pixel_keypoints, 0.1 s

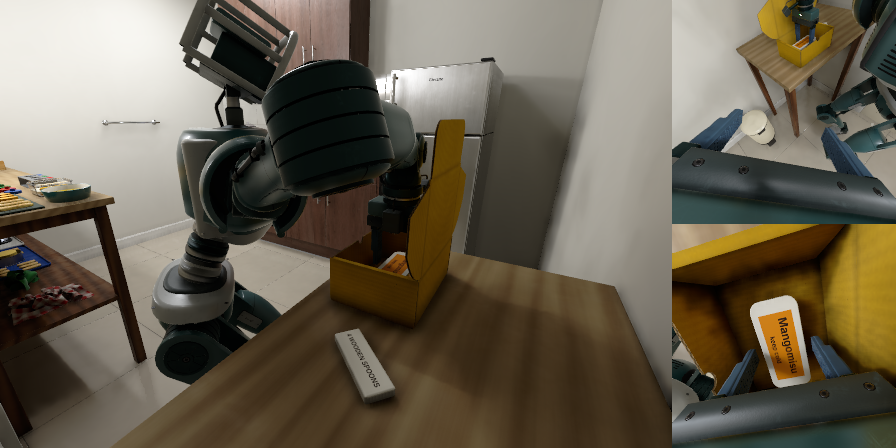R 117 73 574, 2 93 36, 84 18 -51, 74. L 44 -272 1007, 31 82 -49, -94 35 0, 110. Base. Camera 313, 0 -94 -33

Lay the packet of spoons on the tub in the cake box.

R564438468538524472585541470 L501343500 B500500500
